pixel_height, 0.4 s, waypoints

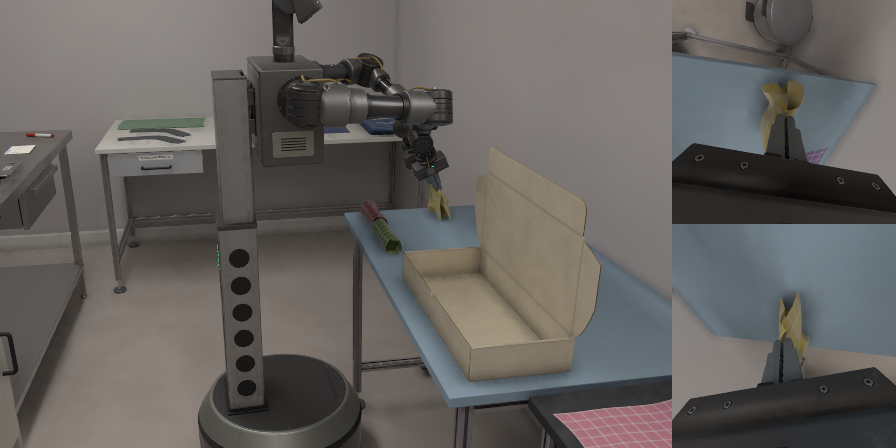R 344 659 2205, 35 87 35, -90 42 -14, 2. L 330 660 2288, 43 90 -4, 90 -42 15, 2. Base. Camera 776, 0 34 94, 100 1 0

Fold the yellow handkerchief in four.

R433188110500500500501 L426181110501500500501 B500500500
